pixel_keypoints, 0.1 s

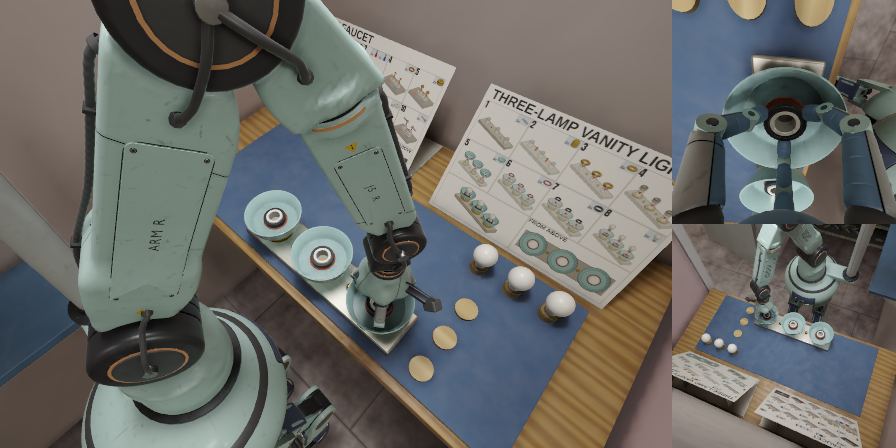R 85 148 677, 4 57 82, -93 33 -18, 44, tips 0 -29 145, 26 16 145, -27 15 146. Base. Camera 743, -4 -57 -82

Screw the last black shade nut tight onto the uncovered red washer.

R548571500555606498531620502t500511496i482492493m518492493 B500500500
